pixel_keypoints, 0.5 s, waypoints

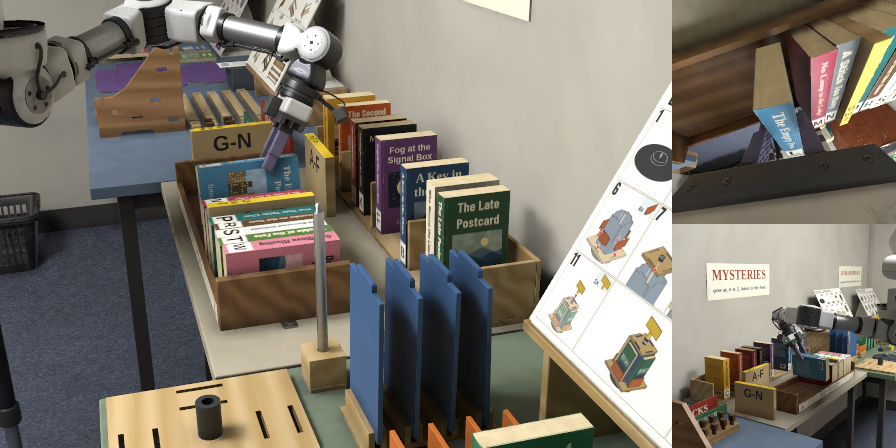R -124 -111 1593, -43 90 7, 25 20 -95, 35. Base. Camera 630, -2 -93 -37

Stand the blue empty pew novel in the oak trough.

R463347499431435495435440501 B500500500
